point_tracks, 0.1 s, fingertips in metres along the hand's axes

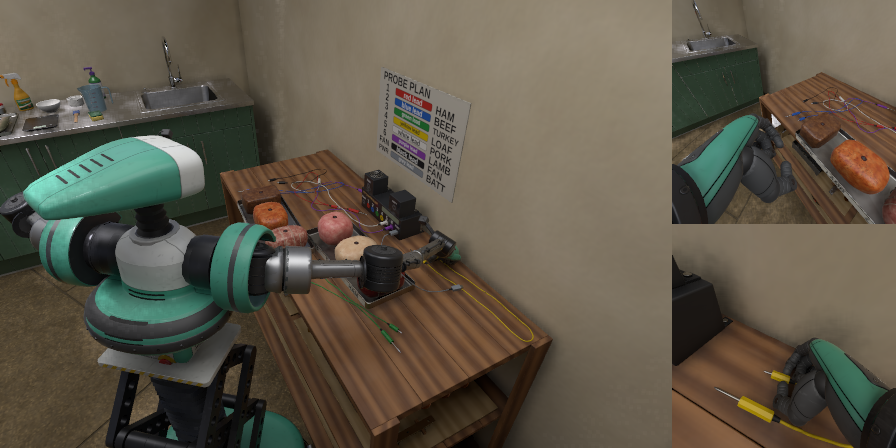R 350 125 1402, -25 57 79, 83 -29 47, 2, tips 18 34 106, 19 58 107, 6 43 74, -10 40 66, -22 40 59. L -495 -167 1393, 59 63 50, 13 54 -83, 11, tips 17 -28 106, 17 -66 108, 6 -44 74, -10 -40 66, -21 -39 60. Base. Camera 905, 0 -82 -57
0: (450.8, 240.4, 1.308)
1: (432.2, 259.5, 1.397)
2: (436.7, 257.5, 1.407)
3 thumb: (0.018, 0.034, 0.106)
4 index: (0.019, 0.058, 0.107)
5 middle: (0.006, 0.043, 0.074)
6 ring: (-0.010, 0.040, 0.066)
7 little: (-0.022, 0.040, 0.059)
10: (165.7, 150.3, 1.334)
11: (192.5, 177.2, 1.380)
12: (194.0, 173.3, 1.407)
13 thumb: (0.017, -0.028, 0.106)
14 index: (0.017, -0.066, 0.108)
15 middle: (0.006, -0.044, 0.074)
16 ring: (-0.010, -0.040, 0.066)
17 little: (-0.021, -0.039, 0.060)
base: (0.000, 0.000, 0.000)

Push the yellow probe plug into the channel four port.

0: (450.3, 241.2, 1.310)
1: (431.9, 260.3, 1.399)
2: (436.0, 258.4, 1.409)
3 thumb: (0.021, 0.055, 0.092)
4 index: (0.022, 0.040, 0.094)
5 middle: (0.006, 0.043, 0.072)
6 ring: (-0.010, 0.040, 0.063)
7 little: (-0.021, 0.040, 0.057)
10: (165.8, 150.2, 1.334)
11: (192.6, 177.1, 1.381)
12: (194.1, 173.2, 1.407)
13 thumb: (0.016, -0.028, 0.106)
15 middle: (0.006, -0.043, 0.074)
17 little: (-0.021, -0.039, 0.059)
